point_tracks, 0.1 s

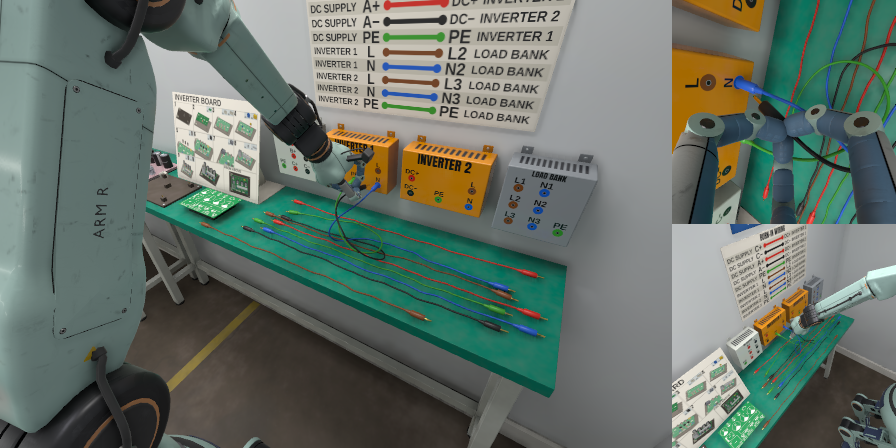R 47 -80 744, 52 43 74, -61 79 -4, 0, tips 0 -6 130, 9 4 134, -8 4 133. Camera 519, -6 -81 -58
0: (327.7, 159.4, 0.655)
1: (357.6, 185.5, 0.744)
2: (352.4, 192.3, 0.743)
3: (0.000, -0.006, 0.130)
4: (0.009, 0.004, 0.134)
5: (-0.008, 0.004, 0.133)

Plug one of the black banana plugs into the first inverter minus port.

0: (311.7, 155.6, 0.676)
1: (339.5, 178.6, 0.774)
2: (334.8, 186.3, 0.772)
3: (0.000, 0.004, 0.123)
4: (-0.010, -0.006, 0.116)
5: (0.011, -0.006, 0.116)
